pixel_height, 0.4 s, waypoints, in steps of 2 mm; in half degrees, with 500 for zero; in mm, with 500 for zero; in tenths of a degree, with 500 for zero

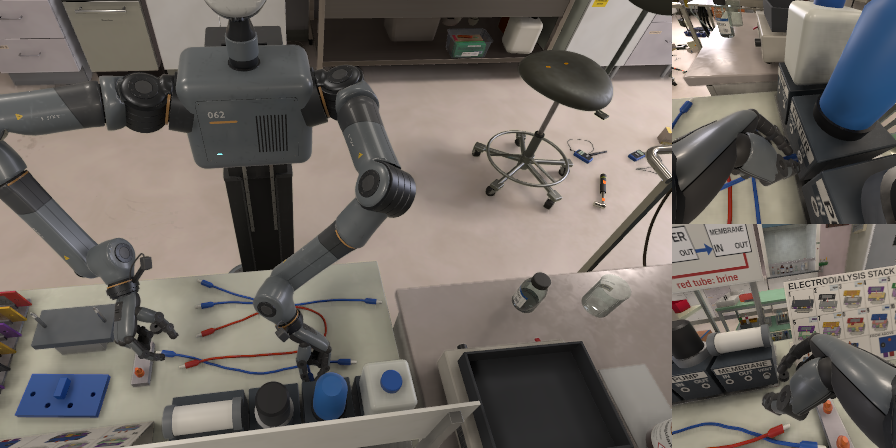R -326 936 389, 65 73 -19, -28 1 -96, 19, tips 26 20 124, 26 72 125, 6 40 65, -13 38 59. L 2 1025 359, -8 78 -62, -95 -25 -20, 0, tips 24 -34 125, 25 -61 125, 6 -40 65, -13 -38 59. Base. Camera 1937, 5 78 62, 100 -6 0

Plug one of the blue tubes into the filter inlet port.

R162344500500500500499t500500500i500500500m500500500r500500500 L309376456500500500515t502511499i501492500m500500500r500500501 B500500500
